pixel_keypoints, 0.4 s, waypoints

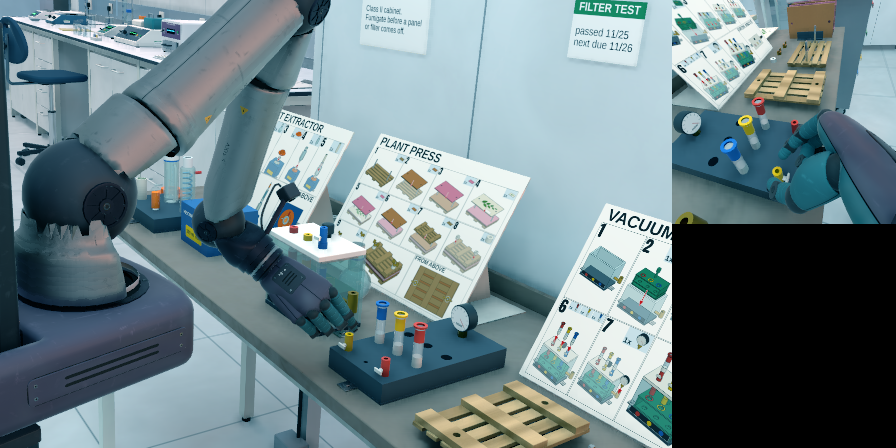R 10 144 1163, 51 62 60, 57 28 -77, 13, tips 15 27 124, 15 67 126, 6 43 74, -10 40 66, -22 39 59. Base. Camera 1340, 7 -95 -29

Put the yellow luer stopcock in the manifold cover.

R468600509502659509517673506t500500500i500500500m500500500r500500500l500500500 B500500500
